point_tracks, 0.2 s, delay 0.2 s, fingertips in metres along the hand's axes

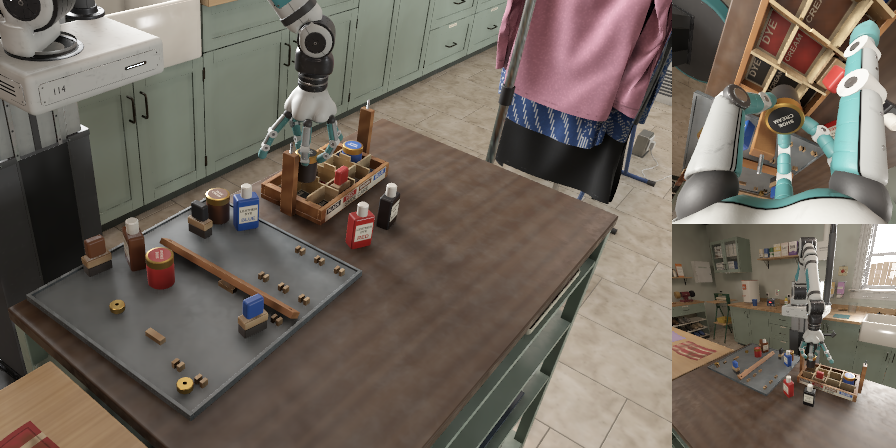R -62 -152 1391, -10 82 56, 52 52 -67, 44, tips 0 -28 146, 99 -32 141, 18 25 147, -18 25 146, -89 -29 145. Base. Camera 1683, 9 -82 -57
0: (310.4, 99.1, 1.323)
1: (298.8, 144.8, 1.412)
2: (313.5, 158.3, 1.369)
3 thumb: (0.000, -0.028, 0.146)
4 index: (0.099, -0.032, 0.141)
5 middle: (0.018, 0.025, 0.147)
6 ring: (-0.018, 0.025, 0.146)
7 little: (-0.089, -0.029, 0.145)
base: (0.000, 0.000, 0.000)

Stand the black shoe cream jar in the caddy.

0: (309.5, 105.3, 1.331)
1: (299.9, 152.0, 1.415)
2: (311.1, 162.4, 1.382)
3 thumb: (0.000, -0.015, 0.141)
4 index: (0.100, -0.032, 0.141)
5 middle: (0.010, 0.014, 0.142)
6 ring: (-0.012, 0.016, 0.142)
7 little: (-0.090, -0.030, 0.145)
